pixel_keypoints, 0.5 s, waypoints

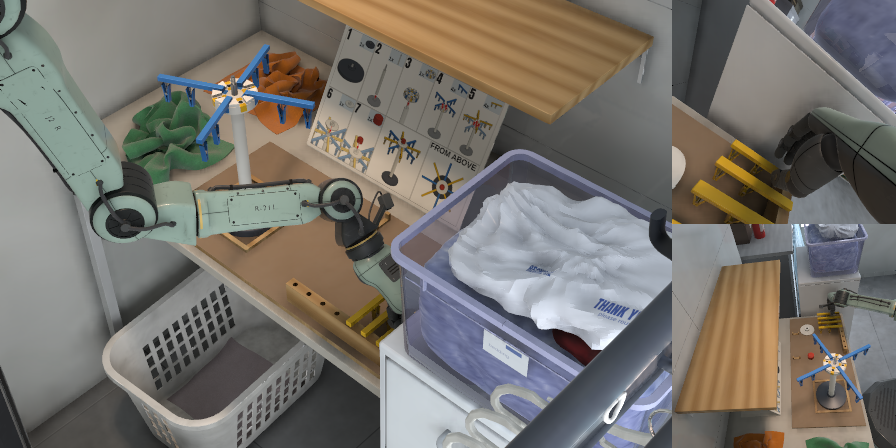R 127 177 1787, 10 78 62, 71 38 -60, 18, tips 20 37 149, 30 75 150, 8 75 150, -13 48 80. Camera 1437, -3 -73 -68

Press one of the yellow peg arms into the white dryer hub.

R571591507572665504580674510t499507500i501491500m500492500r500500500
